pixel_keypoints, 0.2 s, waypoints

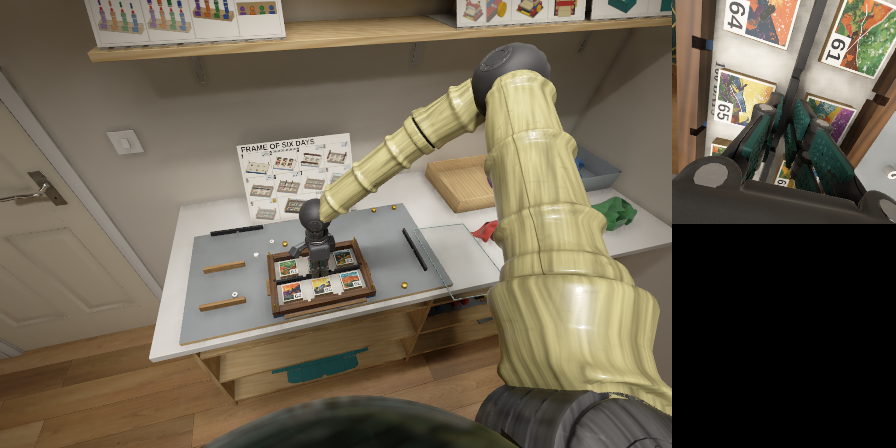R -52 142 919, 0 71 70, -23 -68 69, 15. Base. Head -24 44. Camera 1651, 0 -72 -70

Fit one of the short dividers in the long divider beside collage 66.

R485520487488568484485551493 B500500500 E501500
